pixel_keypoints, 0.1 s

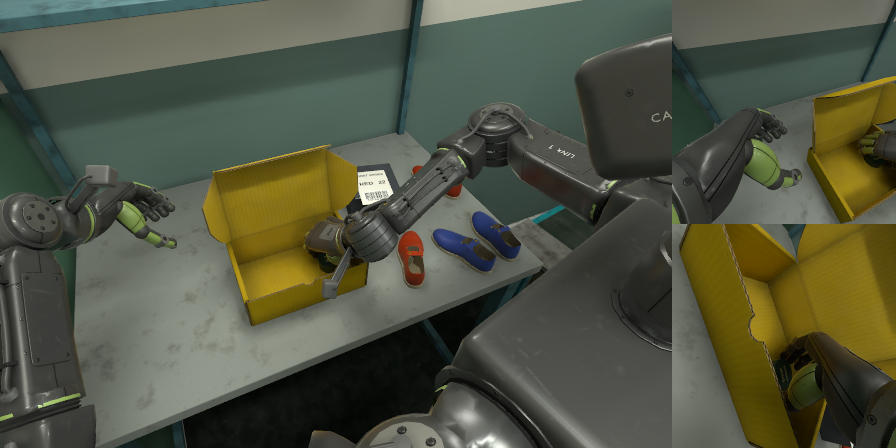R -12 74 820, 14 45 88, -83 -43 35, 54, tips 16 14 124, 21 83 126, 4 83 125, -12 77 122, -28 80 109. L -275 1 641, 50 41 76, 33 72 -60, 60, tips 15 -9 124, 21 -84 125, 4 -85 125, -13 -85 121, -27 -86 109. Base. Camera 657, 1 -71 -71

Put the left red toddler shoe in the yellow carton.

R484515499509565498478538500t500497500i500498500m500499500r500505500l500504500 L261447500333525503330475498t500500500i500501500r500500500l500500500 B500500500
